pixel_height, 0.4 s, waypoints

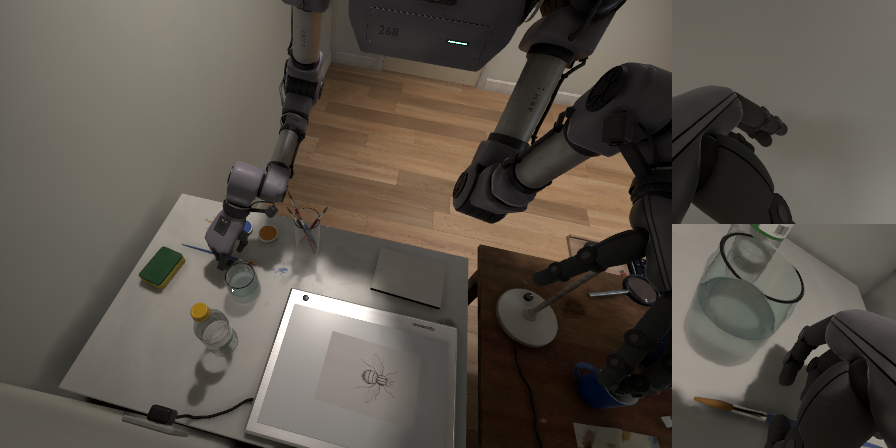R -220 796 425, -1 100 0, -54 -1 -84, 13, tips 16 27 108, 23 67 109, 5 43 74, -11 40 66, -27 38 60. L 257 320 109, -50 82 -29, -7 30 95, 96, tips 15 12 123, 26 -105 124, 5 -106 125, -16 -106 122, -40 -102 103. Base. Camera 821, 5 83 56, 100 -6 0

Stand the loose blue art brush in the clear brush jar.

R236260005500500500501t500499500i500500500m500500500r500500500l500500500 L576321501 B500500500
